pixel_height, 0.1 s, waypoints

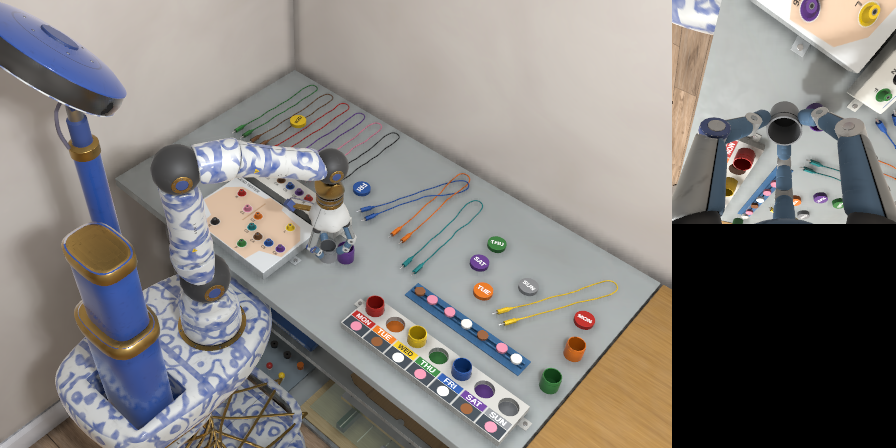R 4 1384 1242, -1 100 0, 68 1 73, 36, tips 0 -26 146, 23 13 146, -23 13 146. Base. Camera 1487, 1 73 69, 100 -2 0

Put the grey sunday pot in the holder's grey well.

R350266103499499497486t500509496i487493495m513493495 B500500500
